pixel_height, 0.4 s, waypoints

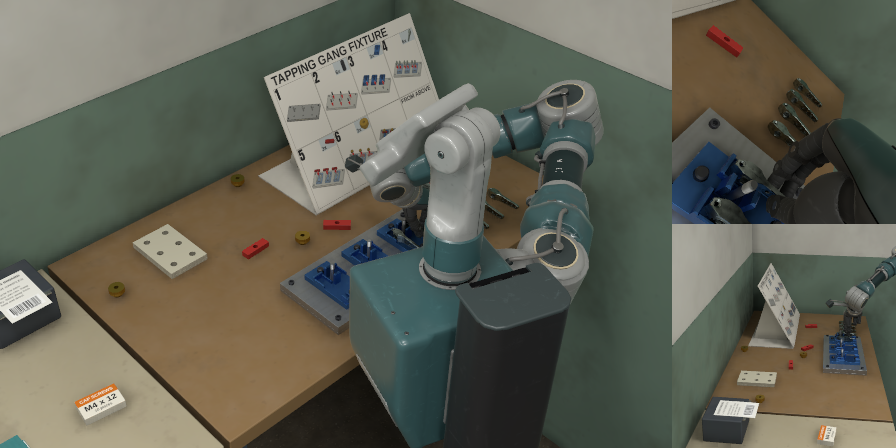R 163 1103 1366, 8 100 0, 69 -6 72, 0, tips 15 40 124, 23 57 125, 7 55 125, -11 43 56, -22 41 51. Base. Camera 1159, 0 62 78, 100 0 0

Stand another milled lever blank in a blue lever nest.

R421231049500501500499t500505498i499497499m499497499r500500500l501499501 B500500500
